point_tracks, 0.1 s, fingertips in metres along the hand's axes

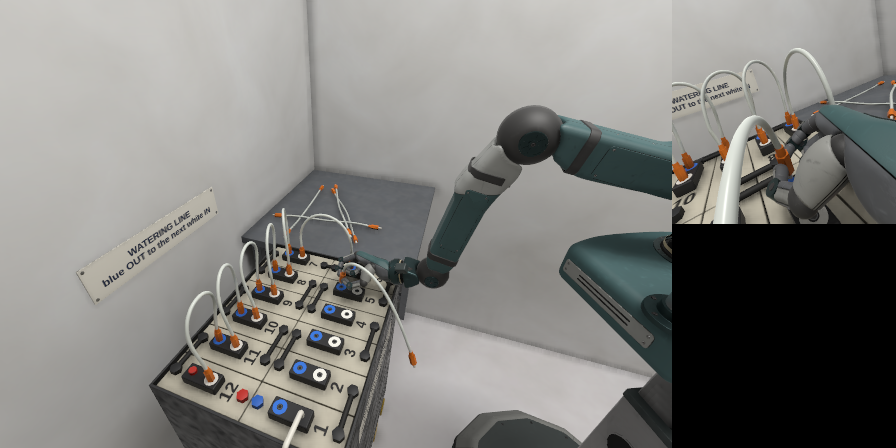R 6 145 826, -85 53 1, -40 -64 65, 3, tips 17 34 106, 19 57 107, 7 46 61. Base. Camera 1479, -1 -84 -54
0: (376.5, 254.1, 0.825)
1: (339.1, 282.1, 0.818)
2: (335.6, 275.5, 0.833)
3 thumb: (0.017, 0.034, 0.106)
4 index: (0.019, 0.057, 0.107)
5 middle: (0.007, 0.046, 0.061)
base: (0.000, 0.000, 0.000)

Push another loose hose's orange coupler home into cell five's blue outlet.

0: (376.0, 254.2, 0.825)
1: (339.0, 282.6, 0.819)
2: (335.9, 277.0, 0.833)
3 thumb: (0.018, 0.043, 0.103)
4 index: (0.022, 0.044, 0.097)
5 middle: (0.007, 0.046, 0.062)
